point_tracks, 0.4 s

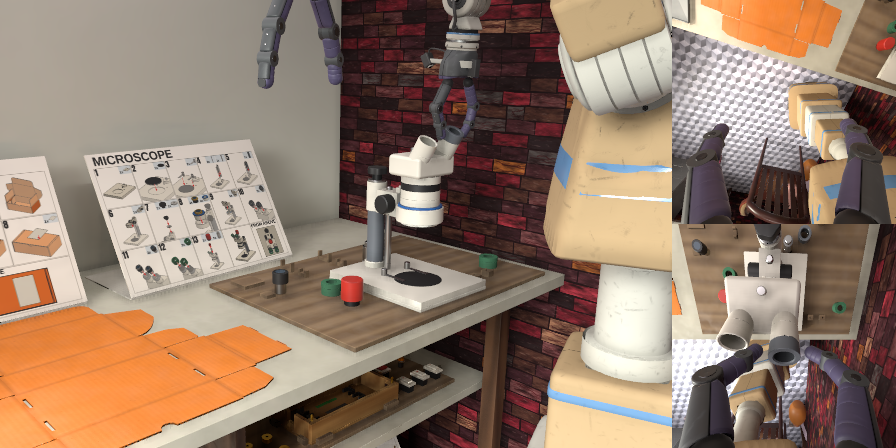R 220 -175 1241, -5 95 29, 75 -16 64, 49, tips 0 -33 146, 0 32 147. L -36 -166 727, -1 97 24, 47 -21 86, 126, tips 0 75 146, 0 -74 147. Base. Camera 452, 1 -97 -24
0: (458.9, 64.3, 1.205)
1: (440.2, 131.0, 1.219)
2: (463.5, 128.6, 1.263)
3: (0.000, -0.033, 0.146)
4: (0.000, 0.032, 0.147)
10: (302.2, -43.9, 0.699)
11: (333.8, 71.8, 0.790)
12: (265.4, 73.2, 0.665)
13: (0.000, 0.075, 0.146)
14: (0.000, -0.074, 0.147)
base: (0.000, 0.000, 0.000)

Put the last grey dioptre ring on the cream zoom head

0: (466.1, 41.4, 1.186)
1: (446.9, 109.5, 1.199)
2: (470.4, 107.8, 1.243)
3: (0.000, -0.034, 0.146)
10: (302.4, -44.0, 0.699)
11: (334.0, 71.7, 0.790)
12: (265.7, 73.2, 0.665)
